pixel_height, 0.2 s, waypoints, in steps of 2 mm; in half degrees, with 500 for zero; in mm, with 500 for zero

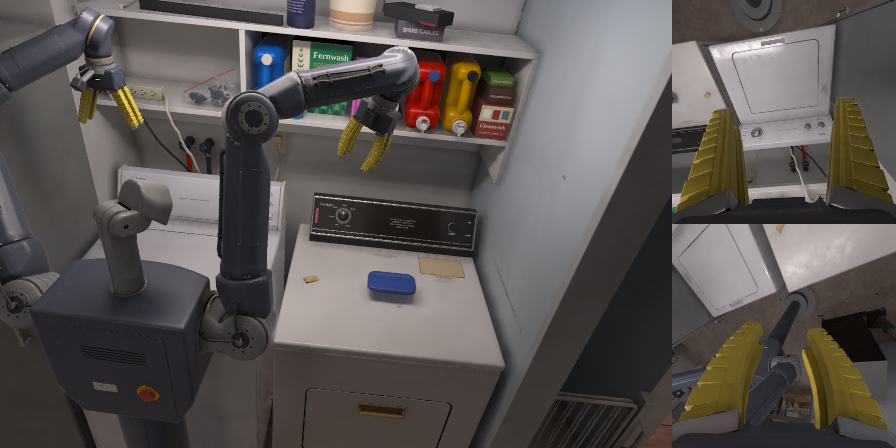R 91 493 1031, -29 96 5, 80 27 -54, 53. L -562 510 1173, 0 100 0, -100 0 10, 110. Camera 2028, 5 55 83, 100 -8 0

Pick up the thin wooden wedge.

R355174742501499509499 L111123759
